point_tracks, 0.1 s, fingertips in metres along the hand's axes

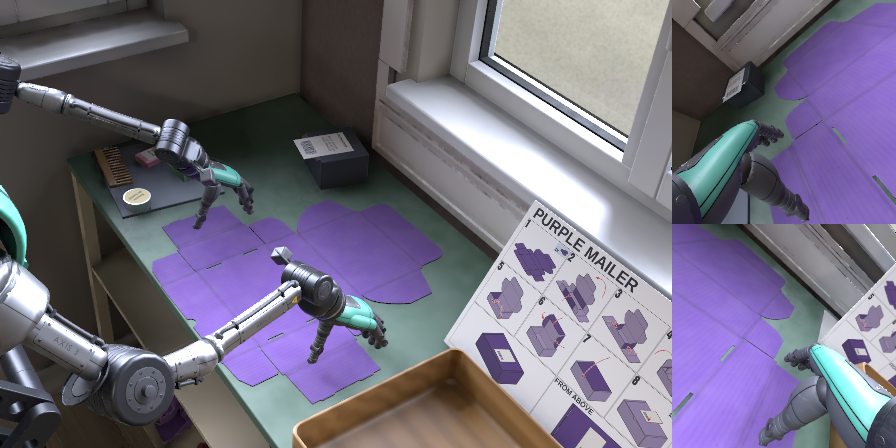R 9 210 1525, -12 80 59, 81 -26 52, 96, tips 15 -12 123, 21 106 124, 4 106 125, -13 107 122, -28 104 102. L -227 -17 1783, -9 81 58, -81 28 -52, 96, tips 15 12 123, 21 -106 124, 4 -106 125, -13 -107 122, -28 -104 102. Base. Camera 1141, 5 -78 -62
0: (349.4, 292.1, 1.455)
1: (312.7, 356.0, 1.495)
2: (367.2, 333.8, 1.555)
3 thumb: (0.015, -0.012, 0.123)
4 index: (0.021, 0.106, 0.124)
5 middle: (0.004, 0.106, 0.125)
6 ring: (-0.013, 0.107, 0.122)
7 little: (-0.028, 0.104, 0.102)
10: (223.8, 164.4, 1.713)
11: (197.0, 222.7, 1.753)
12: (247.3, 206.9, 1.813)
13 thumb: (0.015, 0.012, 0.123)
14 index: (0.021, -0.106, 0.124)
15 middle: (0.004, -0.106, 0.125)
16 ring: (-0.013, -0.107, 0.122)
17 little: (-0.028, -0.104, 0.102)
base: (0.000, 0.000, 0.000)

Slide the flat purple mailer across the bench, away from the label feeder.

0: (348.5, 294.2, 1.458)
1: (312.0, 357.9, 1.499)
2: (366.4, 335.5, 1.559)
10: (223.5, 166.7, 1.716)
11: (196.7, 224.9, 1.756)
12: (247.0, 209.0, 1.816)
